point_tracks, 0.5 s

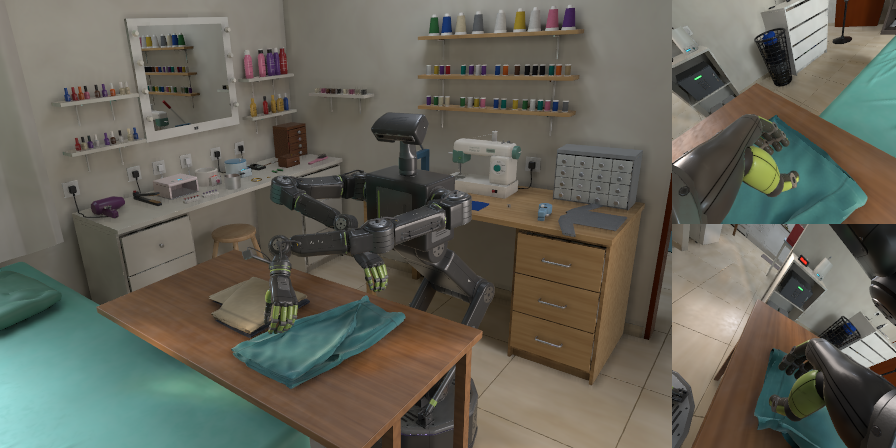R 130 197 1722, 13 96 24, 58 12 -80, 40, tips 15 20 124, 21 74 126, 4 74 126, -13 74 122, -28 77 110. L -186 283 1493, -28 94 20, -42 -31 85, 40, tips 15 -19 124, 21 -74 126, 4 -74 125, -13 -75 121, -28 -77 109. Base. Camera 1644, -5 -94 -34
0: (371.0, 248.6, 1.694)
1: (369.2, 281.7, 1.746)
2: (381.0, 285.7, 1.698)
3: (0.015, 0.020, 0.124)
4: (0.021, 0.074, 0.126)
5: (0.004, 0.074, 0.126)
6: (-0.013, 0.074, 0.122)
7: (-0.028, 0.077, 0.110)
10: (279.9, 284.5, 1.469)
11: (265.7, 318.6, 1.519)
12: (272.4, 328.5, 1.468)
13: (0.015, -0.019, 0.124)
14: (0.021, -0.074, 0.126)
15: (0.004, -0.074, 0.125)
16: (-0.013, -0.075, 0.121)
17: (-0.028, -0.077, 0.109)
base: (0.000, 0.000, 0.000)

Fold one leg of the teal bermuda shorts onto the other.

0: (371.8, 248.6, 1.693)
1: (369.8, 281.7, 1.746)
2: (381.6, 285.8, 1.698)
4: (0.021, 0.075, 0.125)
5: (0.004, 0.075, 0.125)
10: (281.0, 284.2, 1.469)
11: (266.6, 318.3, 1.519)
12: (273.4, 328.3, 1.467)
14: (0.021, -0.074, 0.125)
15: (0.004, -0.075, 0.125)
17: (-0.028, -0.076, 0.109)
base: (-0.028, 0.015, 0.094)
